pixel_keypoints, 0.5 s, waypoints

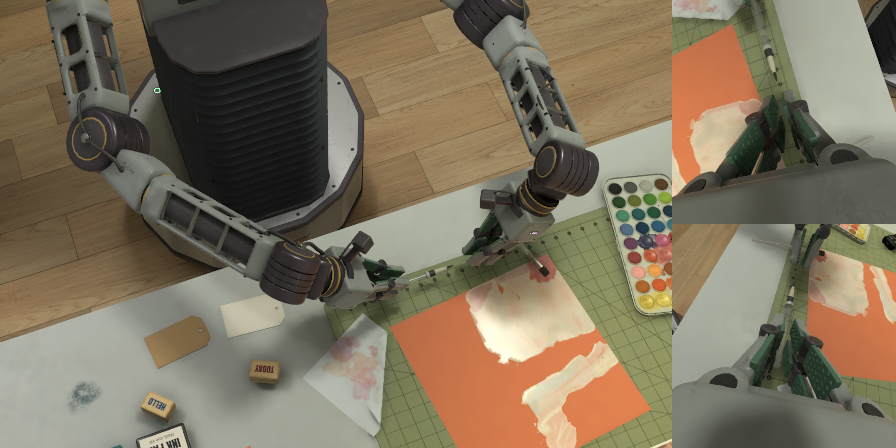R 88 96 1643, 67 10 73, 36 82 -45, 11. L 243 47 1676, -45 57 69, -34 -82 45, 10. Camera 1551, 0 -48 -88

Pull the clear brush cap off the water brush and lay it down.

R503587512549587510554602513 L683491513640543511644559514
